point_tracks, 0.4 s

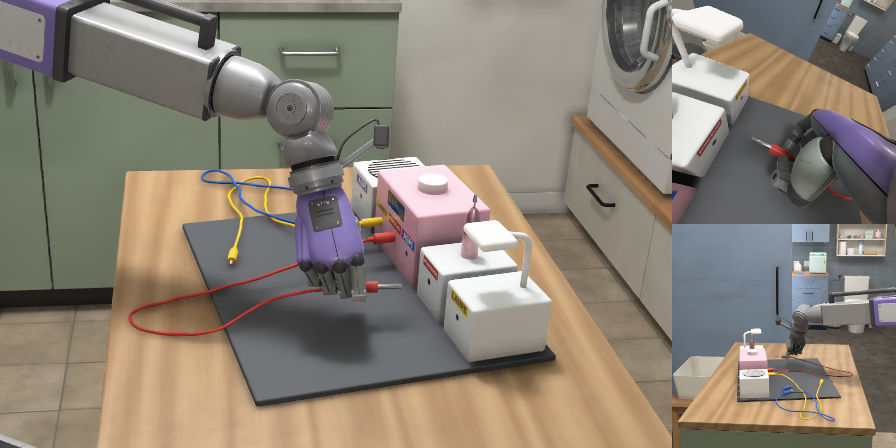R 27 84 1251, 22 77 60, 10 60 -80, 0, tips 18 36 104, 19 59 104, 7 32 70, -8 29 64, -17 31 57. Base. Camera 675, 4 -90 -44
0: (335.9, 215.3, 1.179)
1: (356.6, 287.6, 1.259)
2: (358.5, 298.5, 1.243)
3: (0.018, 0.036, 0.104)
4: (0.019, 0.059, 0.104)
5: (0.007, 0.032, 0.070)
6: (-0.008, 0.029, 0.064)
7: (-0.017, 0.031, 0.057)
base: (0.000, 0.000, 0.000)

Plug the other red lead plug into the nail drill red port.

0: (357.8, 218.2, 1.190)
1: (371.2, 287.0, 1.275)
2: (376.4, 297.5, 1.260)
3: (0.019, 0.046, 0.098)
4: (0.021, 0.049, 0.097)
5: (0.007, 0.033, 0.070)
6: (-0.008, 0.029, 0.063)
